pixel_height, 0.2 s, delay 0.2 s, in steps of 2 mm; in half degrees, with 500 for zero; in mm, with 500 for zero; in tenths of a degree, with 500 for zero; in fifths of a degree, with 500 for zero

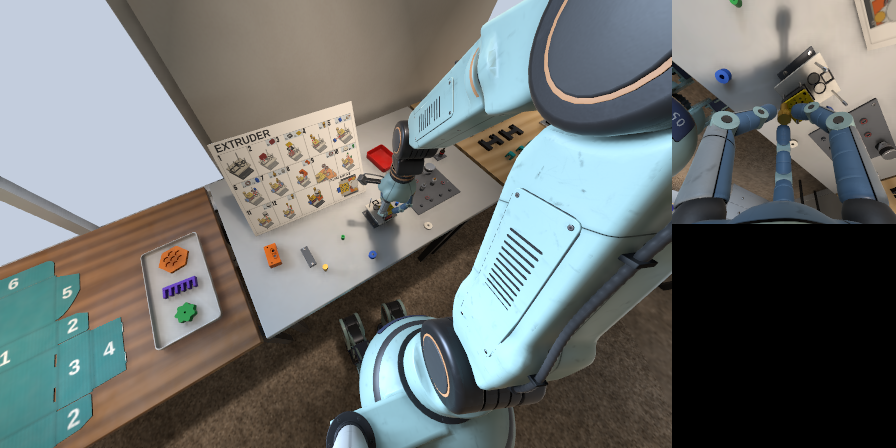R 156 558 360, 0 100 0, 62 0 78, 21, tips 0 -18 146, 16 9 147, -16 9 147. Base. Head -17 61. Camera 1450, 0 88 48, 100 0 0

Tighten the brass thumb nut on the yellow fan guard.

R388208446500389499501t500499500i500500500m500500500
